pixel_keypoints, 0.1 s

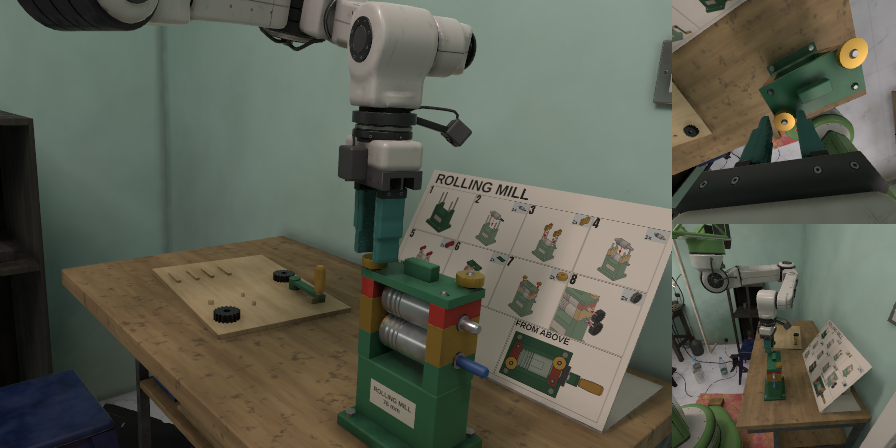R 46 26 639, -5 97 22, 41 22 -89, 35. Base. Camera 393, 4 -97 -23

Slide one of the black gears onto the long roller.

R546347510 B500500500
